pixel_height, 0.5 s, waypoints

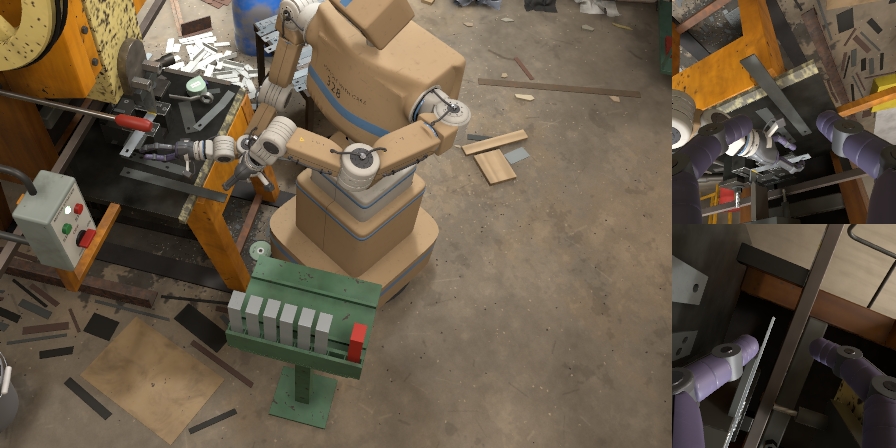R -496 1611 1328, -100 6 -6, -4 -95 -32, 36, tips 0 -27 146, 0 26 147. L -201 1481 1134, -42 88 23, -63 -10 -77, 46, tips 0 32 146, 0 -31 146. Base. Camera 1655, 4 83 56, 100 -5 0

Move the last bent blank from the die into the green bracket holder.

R142153032499501497501i500500500 L235180175500500500501i500500500
